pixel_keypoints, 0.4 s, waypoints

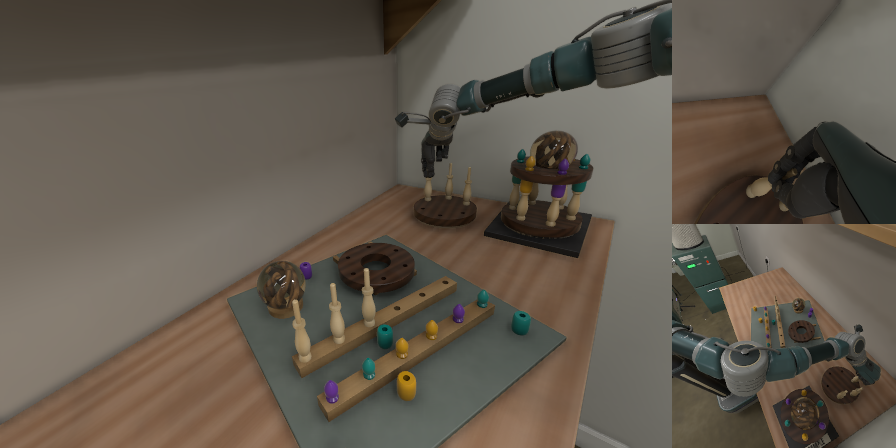R 267 -147 933, 9 89 45, 8 -46 89, 0, tips 15 42 122, 23 47 124, 6 50 124, -9 40 60, -21 39 54. Base. Camera 421, -9 -89 -44

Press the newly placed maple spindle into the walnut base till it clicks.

R593369507593434502591430510t501508497i498496498m500496499r500501498l500501497 B500500500
